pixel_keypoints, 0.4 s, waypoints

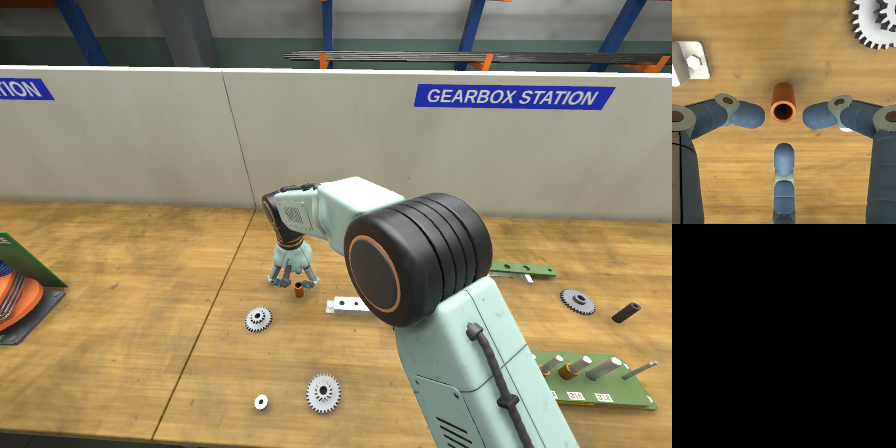R -104 153 704, 0 75 66, -84 -36 41, 35, tips 0 -26 132, 21 13 132, -22 13 132. Base. Camera 646, 0 -75 -66

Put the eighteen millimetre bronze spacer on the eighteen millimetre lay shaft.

R458552537471602531453587534t500500500i500500500m500500500 B500500500
